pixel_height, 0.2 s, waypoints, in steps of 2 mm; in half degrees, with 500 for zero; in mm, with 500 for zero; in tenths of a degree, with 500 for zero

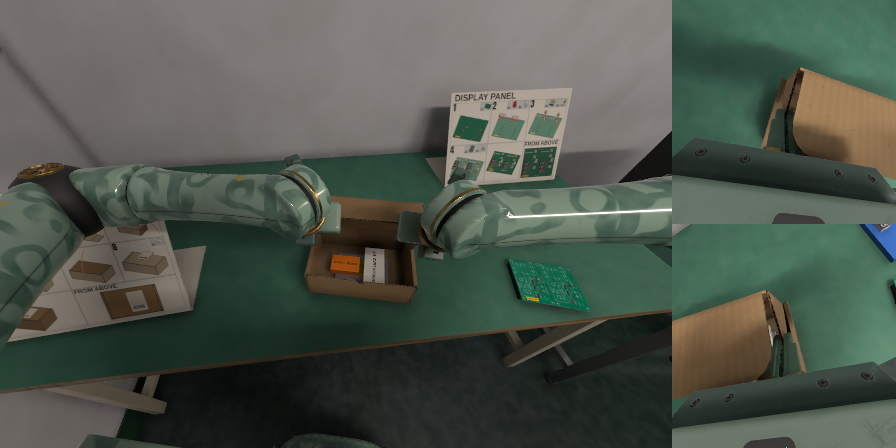R 164 377 316, 8 82 56, 98 3 -18, 2. L -44 374 343, 4 83 56, 100 -2 -4, 2. Base. Camera 1350, 0 73 68, 100 0 0

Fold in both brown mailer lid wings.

R416247478517499499501 L313236480517500498501 B500500500
